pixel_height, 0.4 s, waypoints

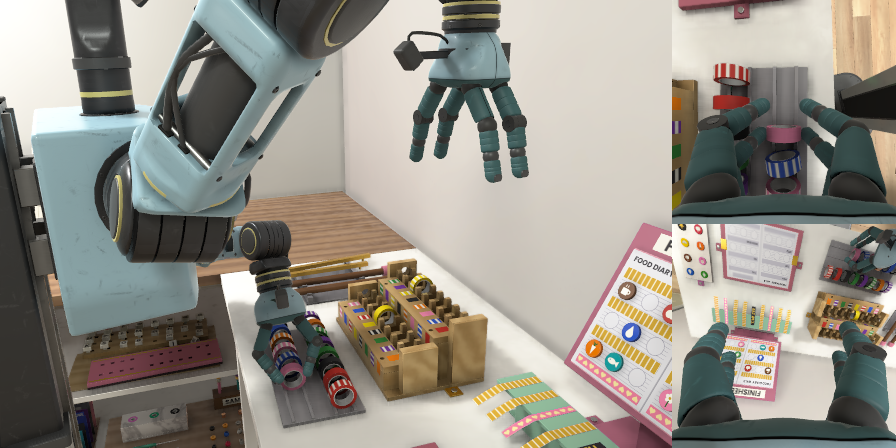R 142 116 603, 0 100 0, -47 0 88, 112, tips 19 -66 131, 19 66 131, -19 66 131, -19 -66 131. L -84 487 757, 20 86 -46, -96 8 -25, 29, tips 19 23 130, 19 -22 130, -19 -27 131, -19 27 131. Base. Camera 532, -1 30 95, 100 3 0

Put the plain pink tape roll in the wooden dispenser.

R463157416500500500500 L295344090500500500499i500501500m500504499r500496499
